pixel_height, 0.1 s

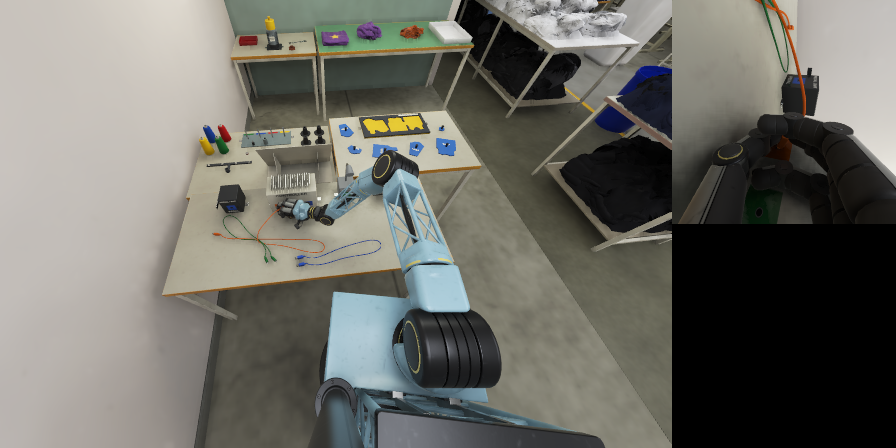R -297 981 708, -93 22 28, -21 -98 7, 7, tips 0 -14 179, 30 -18 147, 0 16 176, -30 -24 136. Base. Camera 1043, 0 85 53, 100 0 0

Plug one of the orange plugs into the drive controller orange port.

R280208063500500500493t500511496i500501500m500494500r500502503 B500500500
